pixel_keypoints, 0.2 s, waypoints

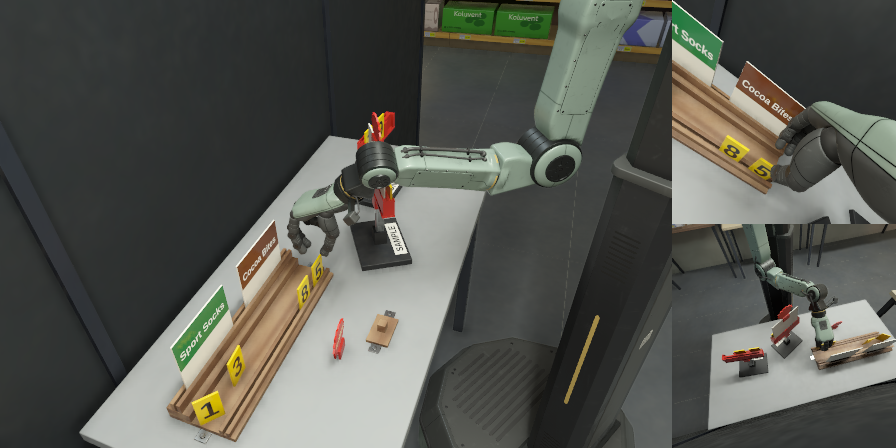R -47 49 1122, 0 76 64, -93 -24 29, 26, tips 19 33 148, 31 79 150, 8 79 150, -14 48 79. Base. Camera 843, -6 -79 -62

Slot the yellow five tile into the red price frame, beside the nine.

R477475507489544505467535507t500500500i499500501m500500500r500500500 B500500500
